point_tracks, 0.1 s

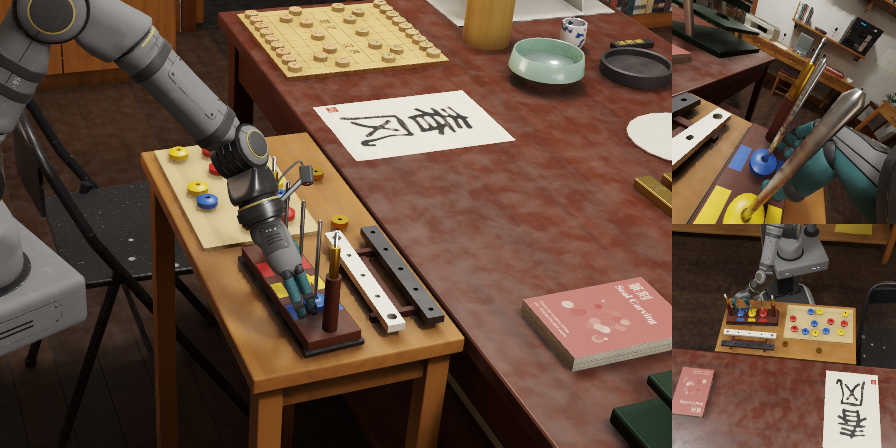R -46 101 1531, 26 78 57, 22 53 -82, 41, tips 12 13 104, 20 66 106, 5 66 105. Base. Camera 944, 6 -85 -53
0: (275.8, 228.7, 1.462)
1: (297.2, 284.2, 1.555)
2: (305.9, 309.9, 1.506)
3: (0.012, 0.013, 0.104)
4: (0.020, 0.066, 0.106)
5: (0.005, 0.066, 0.105)
base: (0.000, 0.000, 0.000)

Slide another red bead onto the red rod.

0: (250.3, 221.7, 1.456)
1: (272.7, 276.8, 1.551)
2: (281.6, 303.9, 1.499)
3: (0.012, 0.011, 0.104)
4: (0.020, 0.067, 0.106)
5: (0.005, 0.067, 0.105)
